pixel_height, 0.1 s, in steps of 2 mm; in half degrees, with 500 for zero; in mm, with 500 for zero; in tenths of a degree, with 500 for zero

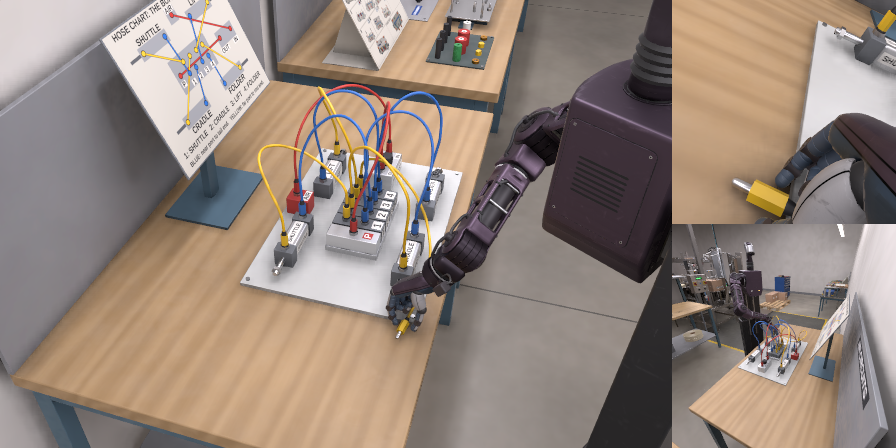R 126 964 865, -4 96 -29, -86 11 50, 15, tips 12 20 104, 13 59 105, 5 36 62, -9 34 55, -18 33 50. Base. Camera 1839, 0 64 77, 100 1 0

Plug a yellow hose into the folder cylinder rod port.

R404322438500500500499t500502500i499499500m500500499r500500500l500500501 B500500500
